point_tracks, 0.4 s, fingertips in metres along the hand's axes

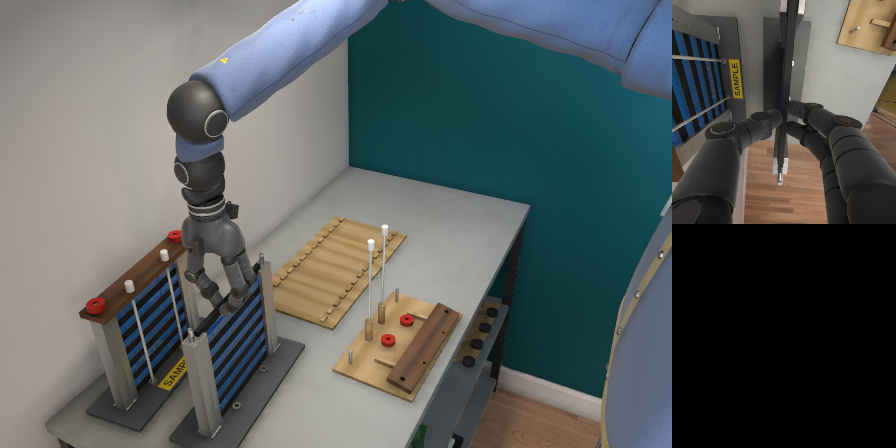R -202 134 1050, 4 86 52, 92 17 -34, 3, tips 0 -13 176, 15 12 177, -15 12 178. Base. Camera 907, -2 -86 -52
0: (212.3, 241.8, 0.988)
1: (216.5, 296.7, 1.054)
2: (227.5, 299.4, 1.046)
3 thumb: (0.000, -0.013, 0.176)
4 index: (0.015, 0.012, 0.177)
5 middle: (-0.015, 0.012, 0.178)
base: (0.000, 0.000, 0.000)

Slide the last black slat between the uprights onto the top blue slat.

0: (213.3, 248.0, 0.995)
1: (218.2, 302.3, 1.061)
2: (227.7, 304.7, 1.054)
3 thumb: (0.000, 0.003, 0.169)
4 index: (0.015, -0.001, 0.172)
5 middle: (-0.015, 0.000, 0.172)
